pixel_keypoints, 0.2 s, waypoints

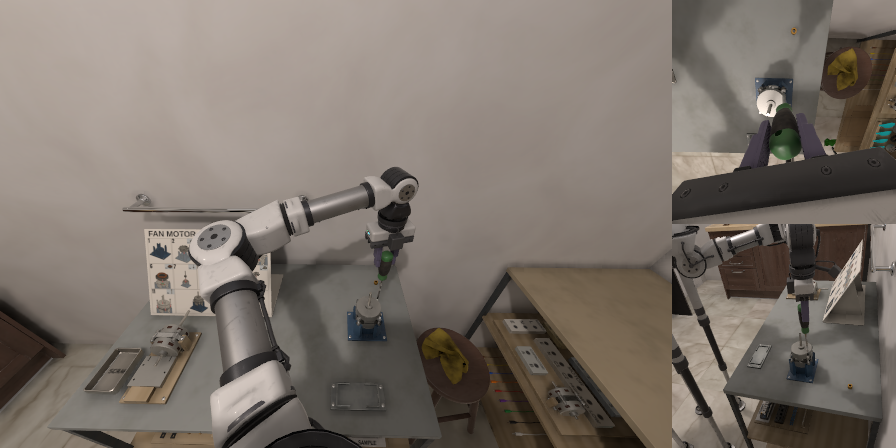R 133 99 610, 0 81 58, 97 -14 19, 33. Base. Camera 714, 0 -81 -58

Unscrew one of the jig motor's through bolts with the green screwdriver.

R554500500539550517555555483 B500500500
